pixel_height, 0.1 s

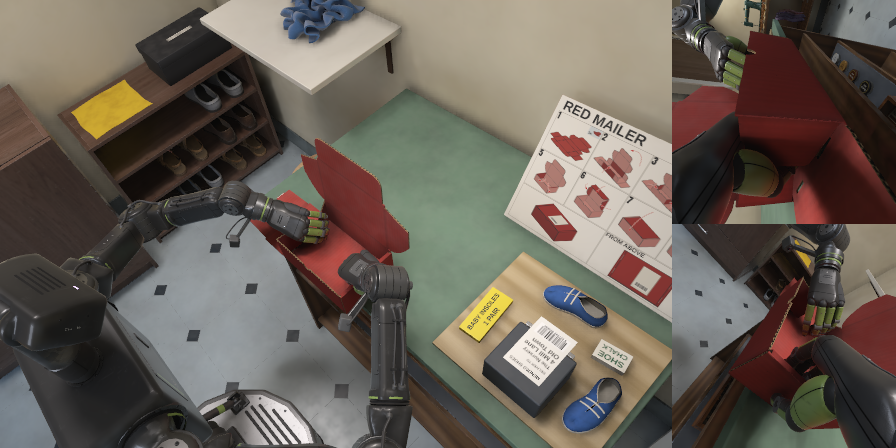R -109 984 561, 9 98 19, -68 -8 72, 17, tips 16 36 122, 22 69 126, 4 68 125, -13 66 122, -27 64 109. L -211 1005 738, 60 73 33, -63 19 75, 0, tips 23 -48 120, 23 -60 126, 3 -54 124, -12 -51 121, -27 -53 109. Base. Camera 1025, -14 79 60, 99 17 0

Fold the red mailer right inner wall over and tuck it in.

R363286043508499506485t502522490i499479493m500489496r500495499l500500500 L320233006500500503500t496479488i497520491m501507496r500504498l500501500 B500500500
